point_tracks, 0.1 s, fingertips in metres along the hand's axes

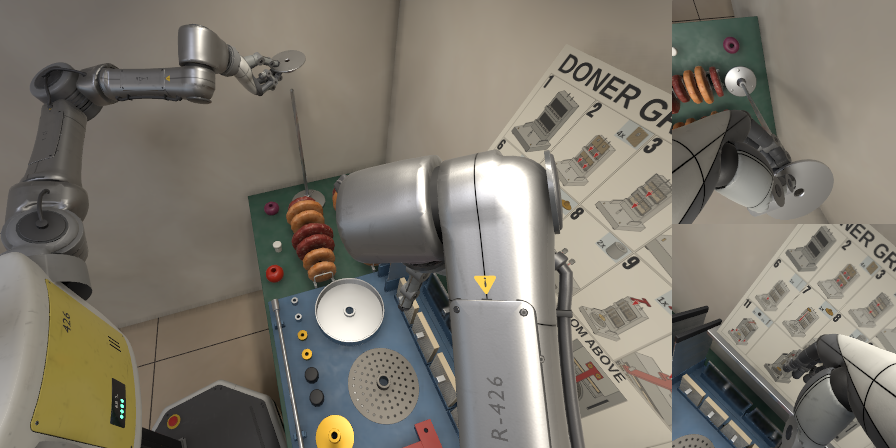R 142 75 442, 4 66 75, 88 -37 28, 104, tips 9 -10 133, 25 112 135, 7 113 135, -11 113 131. L -157 -420 848, 70 -55 45, 6 -59 -81, 0, tips 19 -50 130, 24 -63 135, 7 -63 134, -11 -46 60. Base. Camera 899, -4 -66 -75
0: (460.1, 219.4, 0.352)
1: (401.0, 297.1, 0.425)
2: (472.4, 259.2, 0.460)
3 thumb: (0.009, -0.010, 0.133)
4 index: (0.025, 0.112, 0.135)
5 middle: (0.007, 0.113, 0.135)
6 ring: (-0.011, 0.113, 0.131)
10: (237.4, 80.1, 0.794)
11: (275.1, 60.4, 0.840)
12: (275.8, 67.9, 0.856)
13 thumb: (0.019, -0.050, 0.130)
14 index: (0.024, -0.063, 0.135)
15 middle: (0.007, -0.063, 0.134)
16 ring: (-0.011, -0.046, 0.060)
base: (0.000, 0.000, 0.000)

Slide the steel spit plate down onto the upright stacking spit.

0: (460.3, 219.1, 0.353)
1: (401.1, 296.8, 0.425)
2: (472.4, 259.0, 0.460)
6 ring: (-0.011, 0.114, 0.131)
10: (237.5, 80.0, 0.794)
11: (275.2, 60.2, 0.840)
12: (275.9, 67.7, 0.857)
13 thumb: (0.024, -0.080, 0.110)
14 index: (0.022, -0.044, 0.127)
15 middle: (0.005, -0.049, 0.128)
